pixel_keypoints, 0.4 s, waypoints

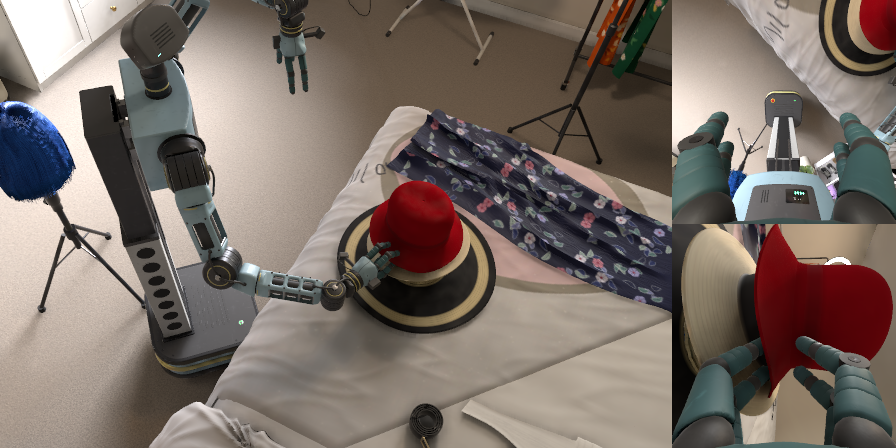R 156 86 1672, 74 -49 46, 8 -62 -78, 25, tips 18 -21 131, 19 20 130, -19 18 130, -19 -22 131. L -121 -417 1605, -4 60 80, 32 77 -56, 112, tips 19 66 131, 19 -66 131, -19 -66 131, -19 66 131. Camera 2389, 4 -60 -80

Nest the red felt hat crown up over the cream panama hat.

R518583497547558499549542495t501499501i500502500m500502500r500500500 L455218500
